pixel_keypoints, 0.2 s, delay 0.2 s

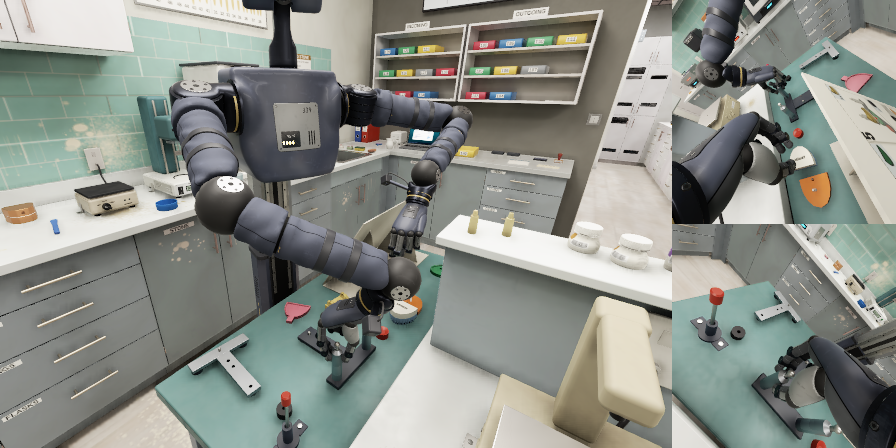R 3 261 629, -1 92 40, -93 -15 34, 16, tips 15 31 125, 24 62 126, 6 61 126, -10 40 66, -21 39 59. L 166 80 818, -1 92 40, 51 -34 79, 16, tips 15 -31 124, 24 -62 126, 7 -62 126, -10 -40 66, -21 -39 59. Base. Camera 566, 1 -92 -39

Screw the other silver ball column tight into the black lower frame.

R501619499503697495499687502t502514495i498494497m500495497r500500496l501500497 L566481500565539504560550496t500499500i500499500m500500500r500500500l500500500
